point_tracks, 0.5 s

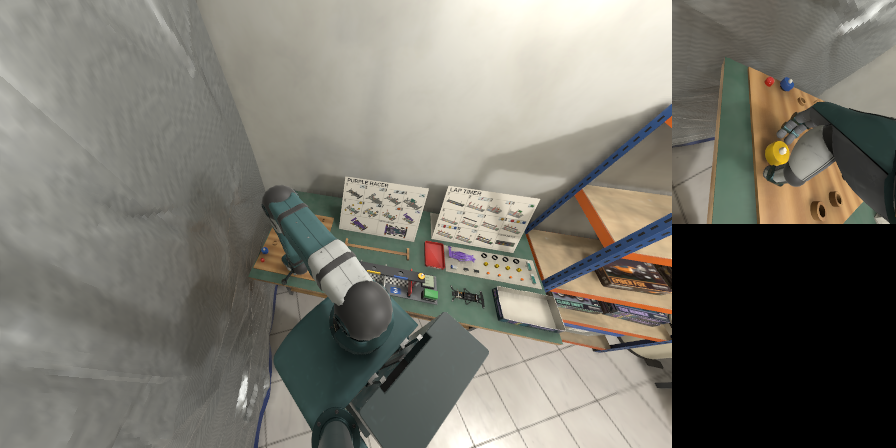R -220 218 1104, 2 58 81, -62 -63 47, 46, tips 15 16 124, 24 77 125, 6 77 125. Base. Camera 1053, 0 -59 -81
0: (285.5, 256.1, 1.006)
1: (293.9, 272.3, 1.088)
2: (286.9, 262.5, 1.119)
3: (0.015, 0.016, 0.124)
4: (0.024, 0.077, 0.125)
5: (0.006, 0.077, 0.125)
base: (0.000, 0.000, 0.000)

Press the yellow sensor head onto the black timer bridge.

0: (285.5, 256.1, 1.006)
1: (293.1, 271.1, 1.092)
2: (287.7, 263.6, 1.115)
3: (0.015, 0.023, 0.124)
4: (0.024, 0.068, 0.125)
5: (0.006, 0.070, 0.125)
